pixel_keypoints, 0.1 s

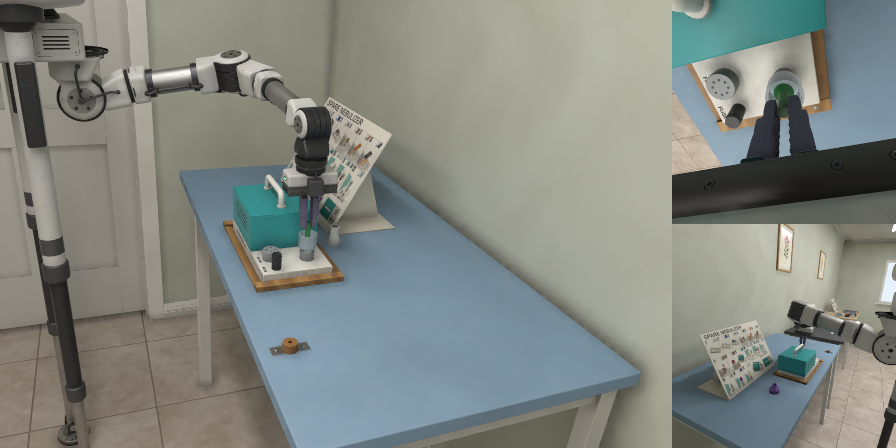R -61 -6 1301, -6 91 41, 93 -9 35, 11. Base. Camera 1490, 7 -91 -41

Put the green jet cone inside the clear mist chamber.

R474420501467498502476496500
